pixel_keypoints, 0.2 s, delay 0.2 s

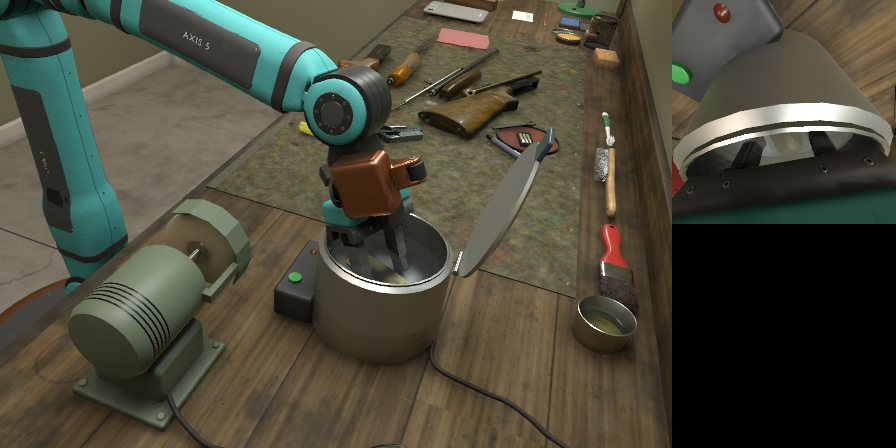R 61 70 715, 21 93 31, 71 -36 61, 52. Camera 540, 9 -81 -58

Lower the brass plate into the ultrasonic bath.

R529409474527564470567528476
